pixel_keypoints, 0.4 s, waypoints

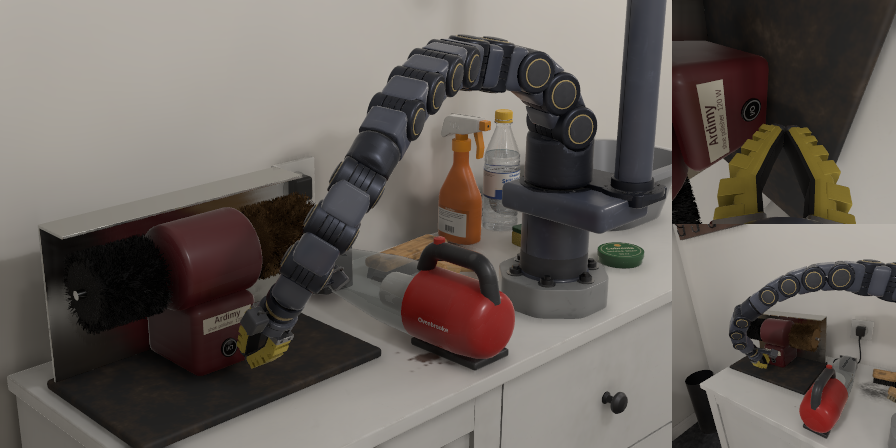R -102 156 1359, -40 61 68, 54 76 -37, 0. Camera 647, -1 -95 -32

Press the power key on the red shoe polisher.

R450610504410680503418699504
